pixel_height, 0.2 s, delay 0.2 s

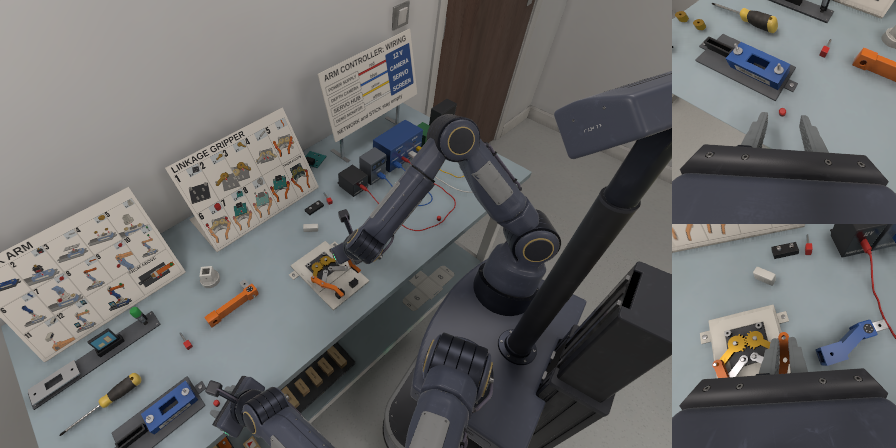R -33 931 694, -25 79 56, 87 -7 48, 13. L -319 950 280, -63 72 29, 43 1 90, 46. Base. Camera 1007, -5 76 65, 100 6 0

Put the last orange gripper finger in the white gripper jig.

R342256057500505508487 L222401057500500500500 B500500500
